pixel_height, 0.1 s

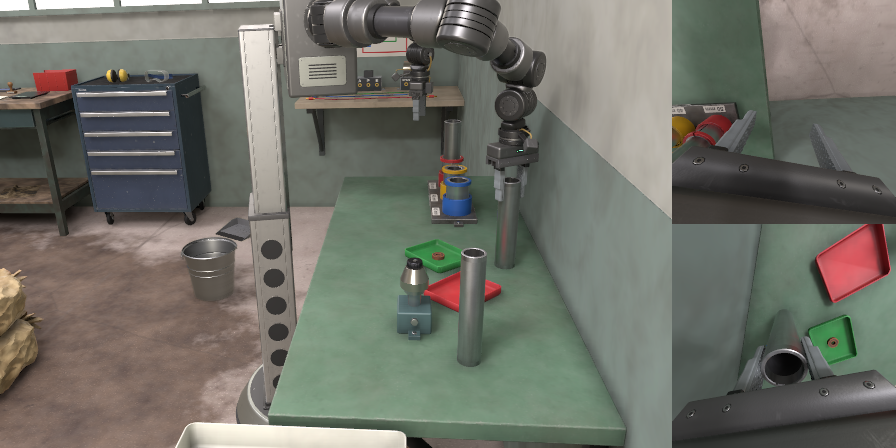R 385 463 1353, 0 100 0, -92 0 -39, 47. L 279 436 2168, 0 100 0, 37 0 93, 75. Base. Camera 646, -1 36 93, 100 4 0

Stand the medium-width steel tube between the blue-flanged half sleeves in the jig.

R509189193500500500490 L418114210 B500500500
